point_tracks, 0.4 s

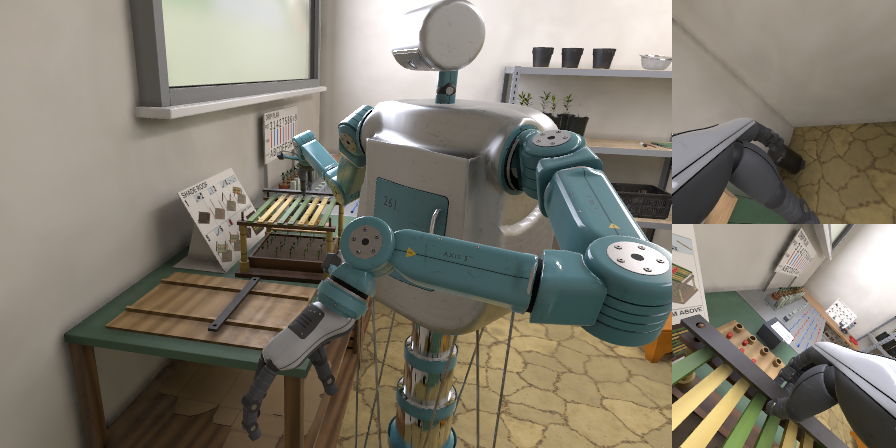R -117 -124 1738, -5 95 32, 13 -31 94, 19, tips 15 30 126, 23 64 126, 4 64 126. L -54 228 590, -3 95 32, 80 -17 57, 96, tips 15 12 123, 21 -106 124, 4 -106 125. Base. Camera 1456, 3 -95 -32
0: (304.7, 157.8, 1.700)
1: (302.7, 191.0, 1.720)
2: (304.7, 188.5, 1.757)
3: (0.015, 0.030, 0.126)
4: (0.023, 0.064, 0.126)
5: (0.004, 0.064, 0.126)
10: (291.9, 319.5, 0.552)
11: (329.2, 386.3, 0.623)
12: (250.5, 422.2, 0.556)
13: (0.015, 0.012, 0.123)
14: (0.021, -0.106, 0.124)
15: (0.004, -0.106, 0.125)
base: (0.000, 0.000, 0.000)

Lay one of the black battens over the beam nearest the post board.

0: (304.7, 160.7, 1.704)
1: (303.1, 193.3, 1.730)
2: (304.4, 191.7, 1.753)
3: (0.016, 0.045, 0.122)
4: (0.023, 0.057, 0.124)
5: (0.004, 0.055, 0.122)
10: (291.8, 319.6, 0.551)
11: (329.2, 386.4, 0.623)
12: (250.4, 422.3, 0.556)
